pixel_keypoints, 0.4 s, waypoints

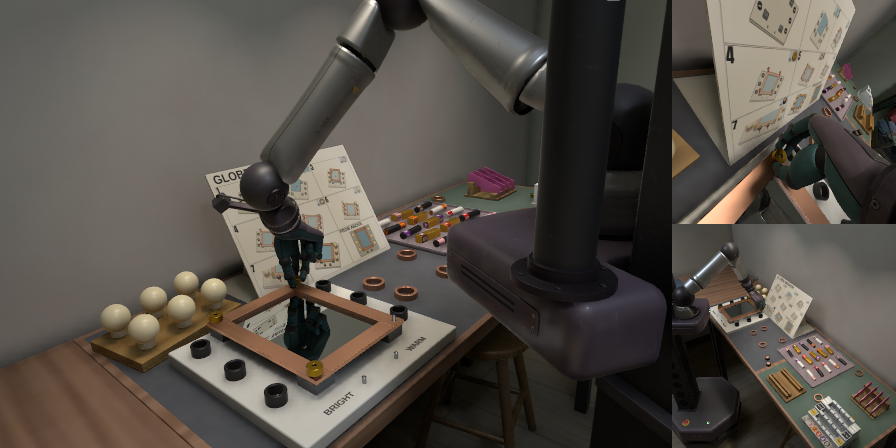R -77 102 915, 6 95 31, 32 -31 90, 16, tips 14 30 124, 24 62 125, 6 60 125, -10 43 56, -22 42 51. Base. Camera 436, -6 -95 -31

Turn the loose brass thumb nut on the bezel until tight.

R454489501456587489462569512t500491500i500510500m500514500r500499504l500498504 B500501500
